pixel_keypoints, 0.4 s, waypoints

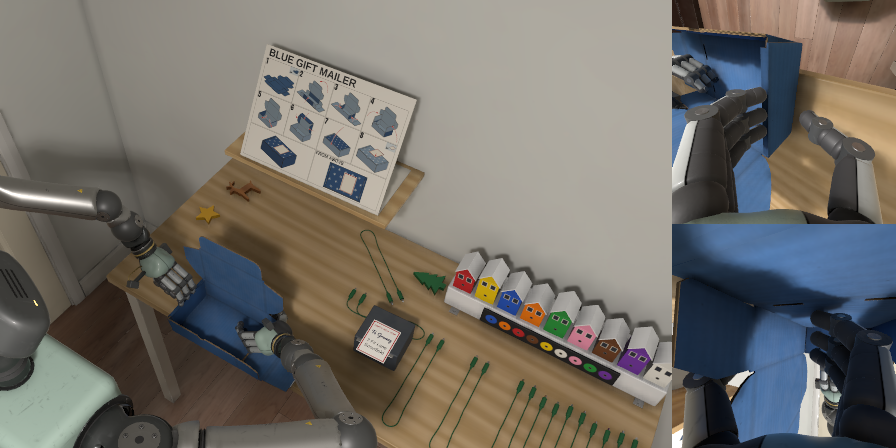R -203 258 1657, -49 -19 85, -78 53 -34, 56, tips 0 -38 145, 23 35 147, 0 36 146, -23 36 146. L -410 183 1677, 43 77 48, -75 0 67, 34, tips 0 26 145, 23 -26 146, 0 -26 146, -23 -26 146. Base. Camera 2243, 3 -66 -75

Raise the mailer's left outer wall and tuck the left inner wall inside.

R439677506432642506410665508t500504500i500511502m500500500r500500500 L319557506338607505349609508t500500500i500504501m500503501r500503501 B500500500
